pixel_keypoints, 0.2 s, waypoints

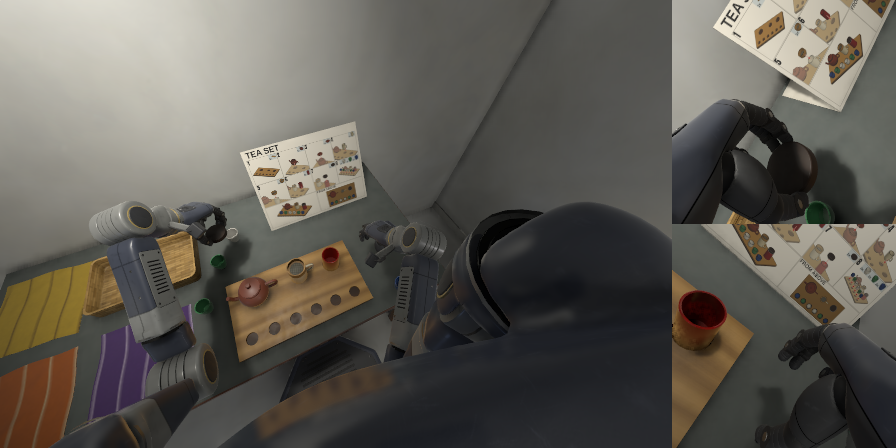R 111 74 684, 0 56 83, -47 -73 49, 69, tips 15 6 124, 23 91 126, 6 89 125, -10 40 66, -21 39 60. L -340 23 630, 0 55 83, -17 82 -54, 48, tips 15 -15 124, 24 -78 125, 7 -78 125, -10 -43 56, -22 -42 51. Base. Head -25 56. Camera 739, 0 -56 -83

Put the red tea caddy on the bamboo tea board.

R560503500561554497541517503t500497500i500500500m500501500r500500500l501500500 L376474505391525511399501498t501481497i499509498m500510497r500500500l500500500
